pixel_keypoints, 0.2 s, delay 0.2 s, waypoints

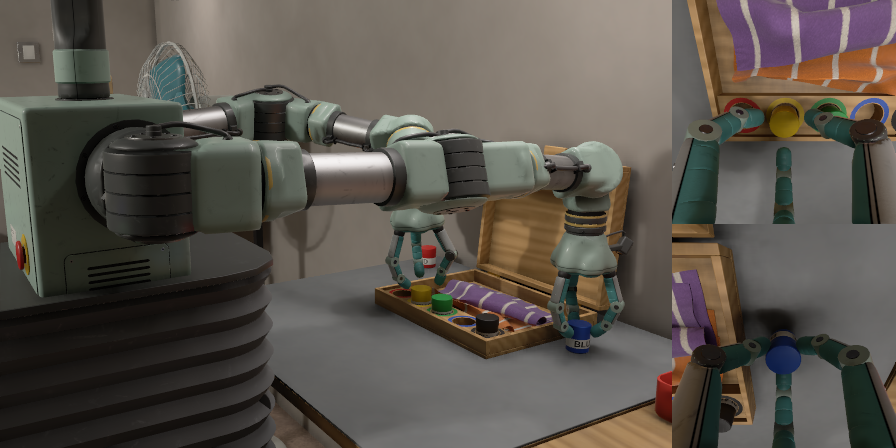R 373 157 1141, 2 98 22, 0 22 -98, 31, tips 0 -24 145, 20 11 145, -20 11 146. L 150 91 1308, 11 96 27, 86 5 -50, 48, tips 0 32 146, 28 -16 146, -28 -16 146. Base. Camera 451, -1 -98 -22

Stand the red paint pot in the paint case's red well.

R745527498736634492744646504t500507497i492496497m508495496 L580452521604551519566547521t500499500i501500500m500500500 B500500500
